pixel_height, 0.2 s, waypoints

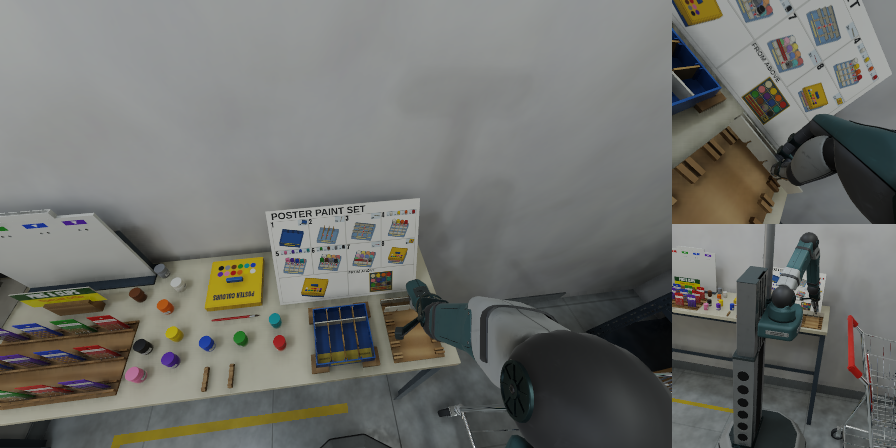R 226 762 314, 21 98 4, -11 -1 99, 0, tips 15 42 124, 21 53 125, 5 54 125. Base. Head 83 52. Camera 825, 0 78 62, 100 0 0

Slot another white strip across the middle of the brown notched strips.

R421309080505501498500t502519491i499487494m500493497 B500500500
